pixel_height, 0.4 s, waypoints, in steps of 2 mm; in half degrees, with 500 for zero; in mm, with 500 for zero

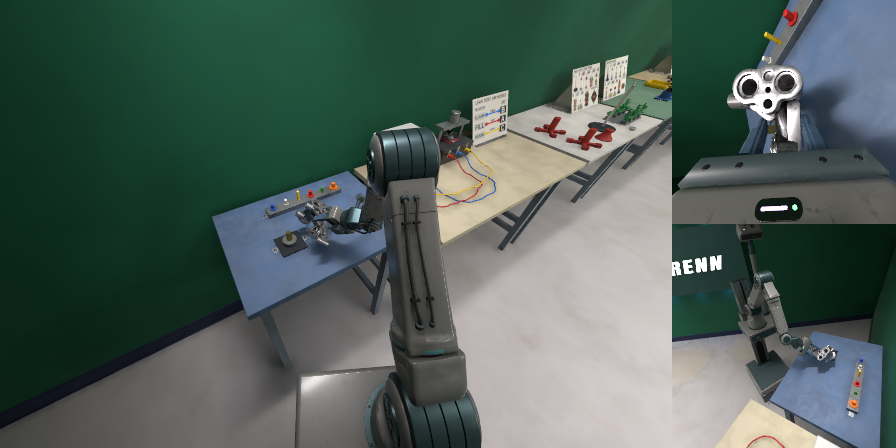R -49 621 636, -69 55 47, 65 75 9, 47. Camera 1525, 0 70 71, 100 0 0

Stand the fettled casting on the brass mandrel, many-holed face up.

R312217469511462465490
